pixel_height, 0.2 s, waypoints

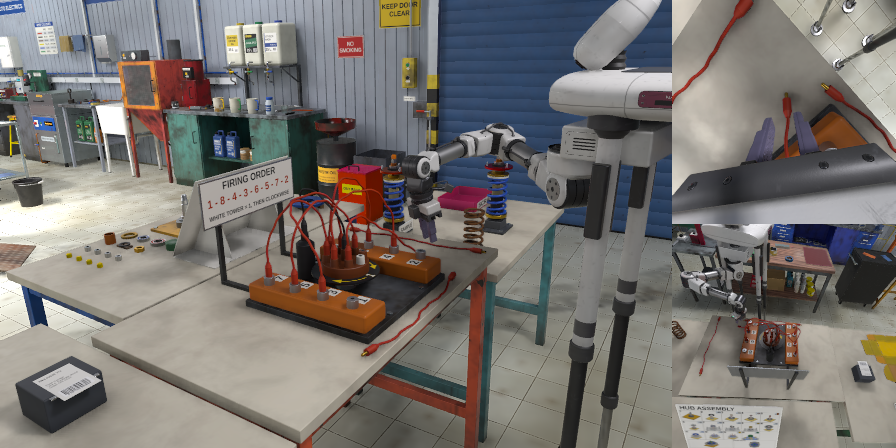R 260 557 1547, 20 97 11, 40 2 -92, 28. Base. Camera 662, -1 31 95, 100 4 0

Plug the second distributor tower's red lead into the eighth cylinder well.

R429238095499498498500 B500500500
